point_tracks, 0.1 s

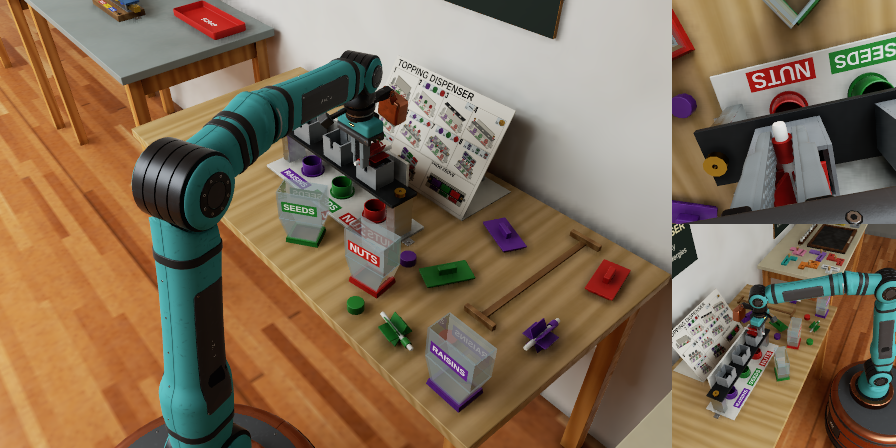R 59 -150 1430, 5 77 64, -62 -48 62, 15. Base. Camera 1000, -4 -77 -64
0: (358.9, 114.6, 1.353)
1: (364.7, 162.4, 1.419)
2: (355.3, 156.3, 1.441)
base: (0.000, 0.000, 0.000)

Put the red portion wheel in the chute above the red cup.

0: (359.2, 117.5, 1.358)
1: (363.0, 163.7, 1.428)
2: (357.6, 160.2, 1.441)
